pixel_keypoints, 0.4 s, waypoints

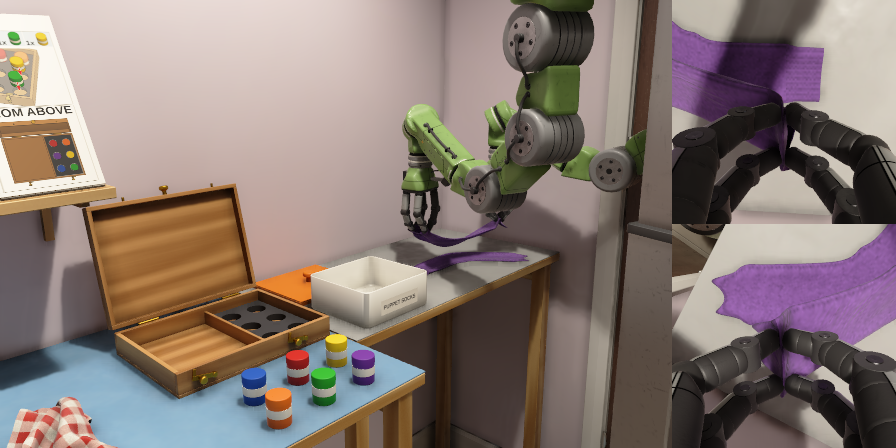R 425 -21 1586, 2 97 24, -99 -2 17, 0, tips 18 -9 144, 18 6 144, -18 8 144, -18 -8 144. L 210 4 1504, 3 97 24, -69 20 -69, 0, tips 19 6 147, 18 -9 146, -18 -8 148, -18 7 148. Base. Camera 473, -3 -97 -24

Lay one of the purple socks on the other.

R667441495666509495658508495t500520489i500472482m500470481r500530482 L586454491584526494589523494t500472482i500537475m500540472r500458470
